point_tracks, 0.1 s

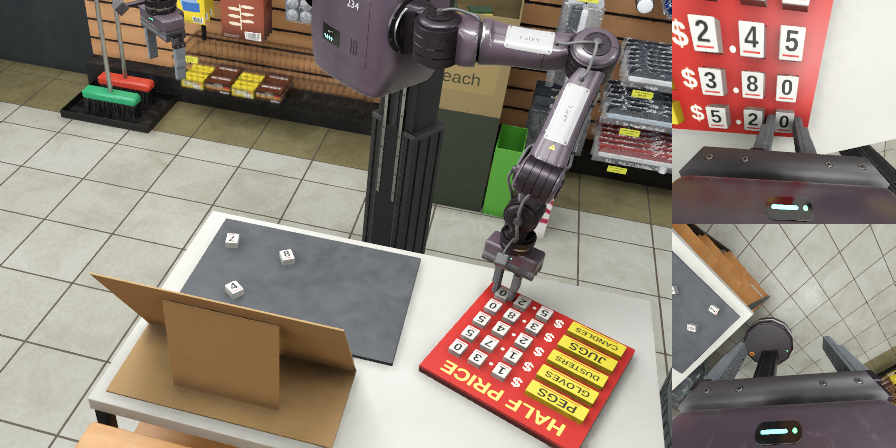R -371 -353 1635, -5 78 62, -63 -50 59, 110. L 349 138 1550, -5 78 62, -80 -40 44, 25. Base. Camera 1084, 5 -78 -62
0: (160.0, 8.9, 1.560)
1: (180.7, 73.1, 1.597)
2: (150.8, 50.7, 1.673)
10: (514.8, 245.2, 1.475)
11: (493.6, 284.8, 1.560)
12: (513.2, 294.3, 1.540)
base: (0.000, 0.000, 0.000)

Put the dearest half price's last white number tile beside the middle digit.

0: (160.0, 9.1, 1.560)
1: (180.7, 73.3, 1.596)
2: (150.8, 50.9, 1.673)
10: (514.8, 245.7, 1.476)
11: (490.4, 283.5, 1.564)
12: (516.4, 296.3, 1.537)
